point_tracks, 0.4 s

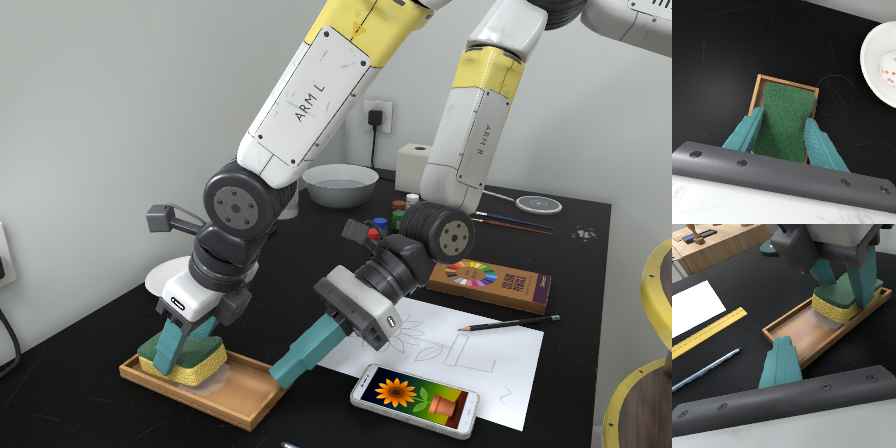R -62 177 622, -73 64 -24, -54 -34 77, 0. L -192 156 661, -42 72 55, 46 -36 81, 55. Camera 442, 1 -92 -40
0: (356.4, 304.0, 0.650)
1: (286.8, 377.0, 0.614)
2: (278.9, 367.6, 0.629)
10: (209.7, 284.2, 0.595)
11: (201.9, 331.4, 0.692)
12: (160.6, 364.0, 0.631)

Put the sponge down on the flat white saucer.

0: (356.8, 305.5, 0.650)
1: (287.8, 379.0, 0.615)
2: (279.9, 369.6, 0.630)
10: (206.4, 284.7, 0.597)
11: (198.5, 331.8, 0.693)
12: (157.9, 363.8, 0.633)
